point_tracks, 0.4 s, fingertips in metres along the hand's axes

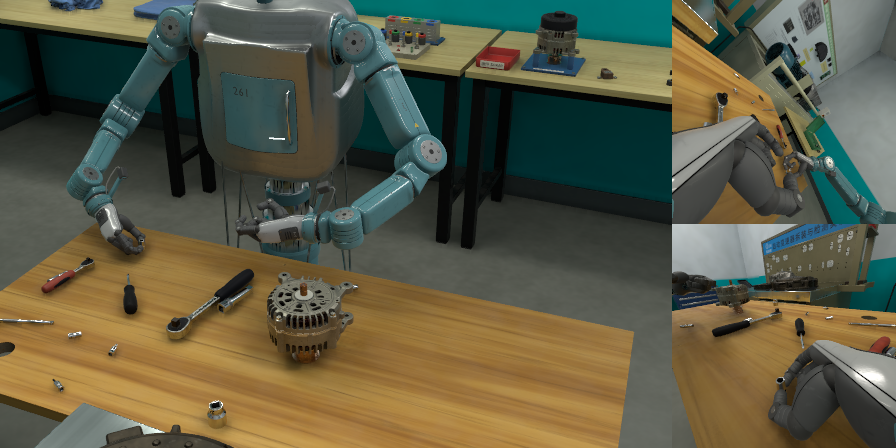R -454 61 1869, 72 61 34, 0 48 -87, 2, tips 18 34 106, 19 57 108, 6 45 63. L -186 -28 1693, -66 -41 63, 74 -53 42, 19, tips 17 -23 107, 17 -70 108, 6 -44 74. Base. Camera 958, -1 -87 -48
0: (101.5, 217.5, 1.828)
1: (143.9, 246.3, 1.878)
2: (142.0, 251.1, 1.859)
3 thumb: (0.018, 0.034, 0.106)
4 index: (0.019, 0.057, 0.108)
5 middle: (0.006, 0.045, 0.063)
10: (282.5, 233.8, 1.618)
11: (255.1, 205.4, 1.702)
12: (240.9, 214.8, 1.685)
13 thumb: (0.017, -0.023, 0.107)
14 index: (0.017, -0.070, 0.108)
15 middle: (0.006, -0.044, 0.074)
base: (0.000, 0.000, 0.000)

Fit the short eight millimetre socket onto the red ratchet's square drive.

0: (101.9, 219.7, 1.831)
1: (144.1, 248.6, 1.880)
2: (142.3, 253.0, 1.862)
3 thumb: (0.018, 0.038, 0.104)
4 index: (0.020, 0.052, 0.106)
14 index: (0.017, -0.071, 0.108)
